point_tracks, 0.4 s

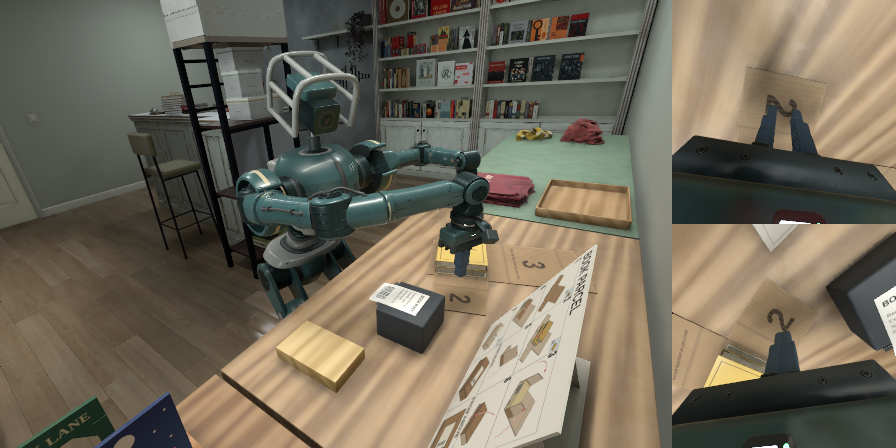R 299 112 796, 6 90 42, -89 24 -38, 0. L 448 -19 1166, 8 91 41, 93 8 -35, 20. Base. Camera 546, -8 -91 -42
0: (464.5, 224.7, 0.746)
1: (462.6, 268.5, 0.800)
2: (456.3, 271.0, 0.793)
10: (464.9, 185.1, 1.117)
11: (468.3, 218.0, 1.159)
12: (456.0, 217.2, 1.173)
base: (0.000, 0.000, 0.000)

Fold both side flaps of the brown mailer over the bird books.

0: (463.6, 221.0, 0.714)
1: (459.9, 270.5, 0.755)
2: (458.4, 273.9, 0.739)
10: (466.0, 182.4, 1.132)
11: (469.2, 213.5, 1.185)
12: (457.2, 212.7, 1.199)
